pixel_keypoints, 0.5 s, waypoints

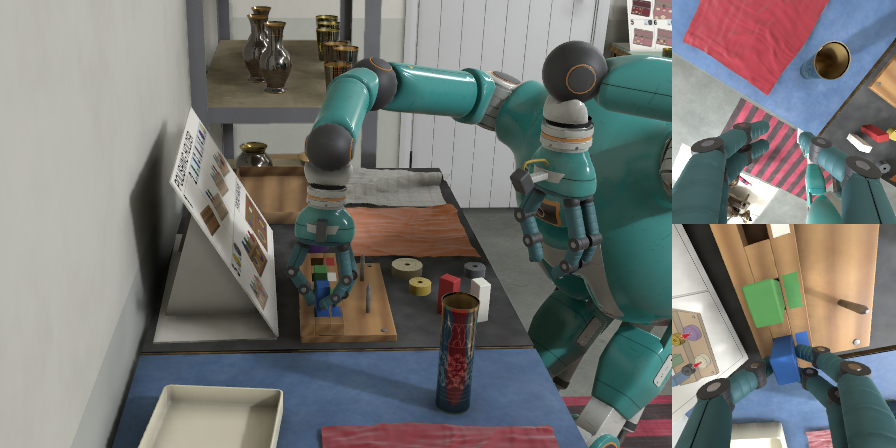R -24 114 1286, -6 97 25, 99 9 -10, 11, tips 0 -15 144, 12 19 147, -12 7 145. L 270 42 1045, -2 92 38, -55 -33 77, 31, tips 0 25 145, 12 -24 147, -12 -24 147. Base. Camera 661, 1 -92 -38

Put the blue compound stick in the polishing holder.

R488496500468605501500610499t500492501i500505500m500519501 L724414500697537502729561498t500501500i500500500m500500500 B500500500
